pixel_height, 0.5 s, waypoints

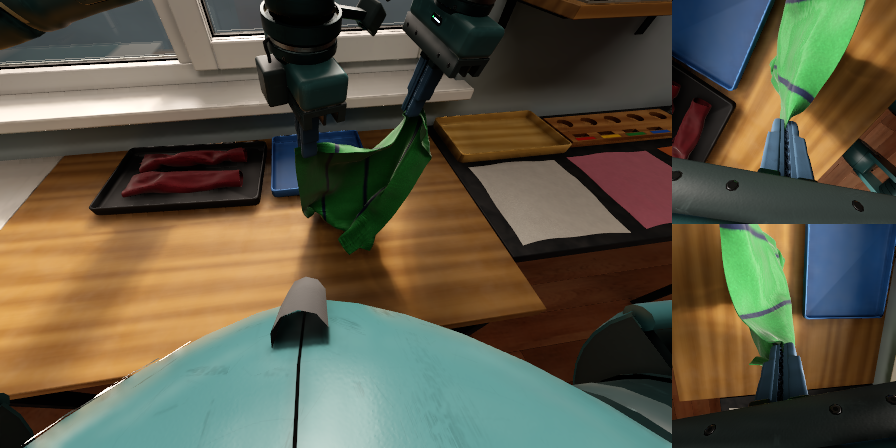R 115 182 371, -17 98 13, -37 -19 91, 2. L -39 201 298, -7 99 15, 42 16 -89, 2. Base. Head -6 52. Camera 432, 0 78 62, 100 0 0

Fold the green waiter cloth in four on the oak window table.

R406070298508514501498 L277098286508515502499 E500499
